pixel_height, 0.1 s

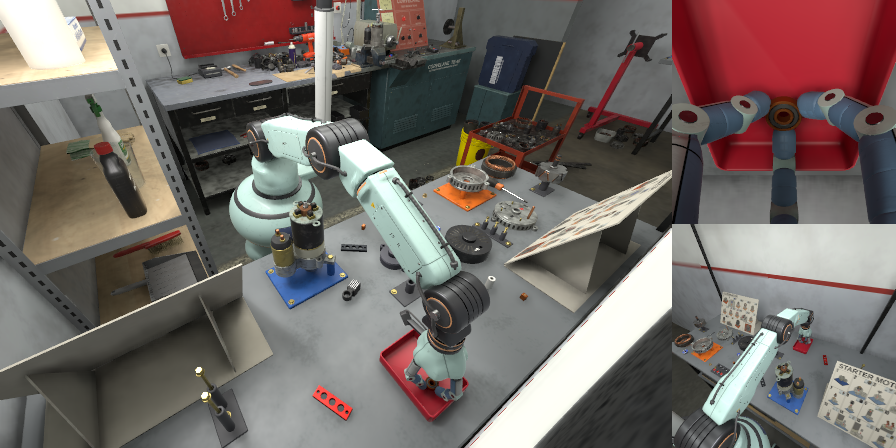R 189 638 255, 4 100 -7, 100 -4 7, 21, tips 0 -19 147, 16 10 147, -15 9 146. Base. Camera 658, -1 65 76, 100 1 0

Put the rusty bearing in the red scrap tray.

R432380028500500500506t500496500i503502500m496502500 B500500500
